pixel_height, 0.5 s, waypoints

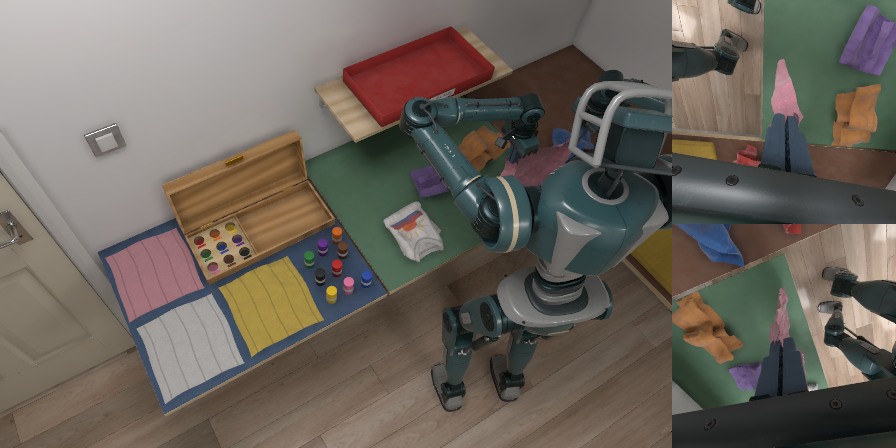R 743 1246 1115, -8 100 -2, 39 1 -92, 2. L 539 1248 1035, 8 100 3, -38 0 92, 2. Base. Camera 1570, 2 84 54, 100 -2 0

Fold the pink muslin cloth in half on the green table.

R569149266499500500498 L506170264500500500498 B500500500
